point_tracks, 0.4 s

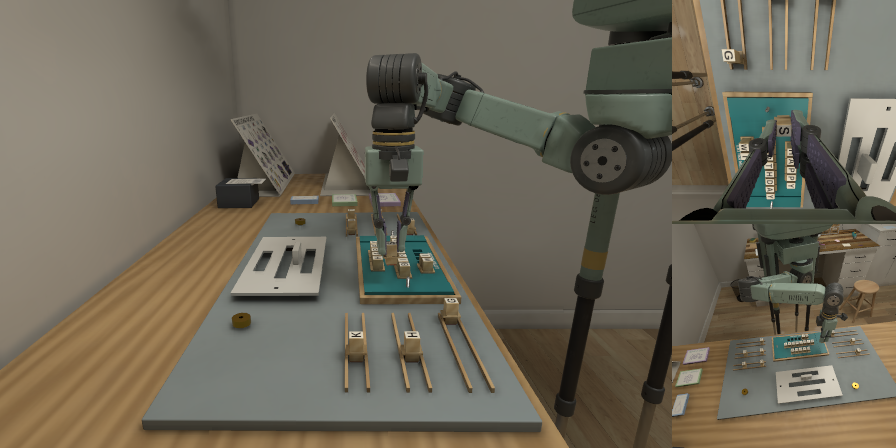R 89 26 677, 2 96 29, -100 1 3, 17. Base. Camera 340, -2 -95 -30
0: (391.8, 164.9, 0.641)
1: (401.8, 238.9, 0.676)
2: (378.6, 239.1, 0.677)
base: (0.000, 0.000, 0.000)

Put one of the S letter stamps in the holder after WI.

0: (418.3, 157.8, 0.720)
1: (426.0, 224.2, 0.755)
2: (408.2, 224.8, 0.756)
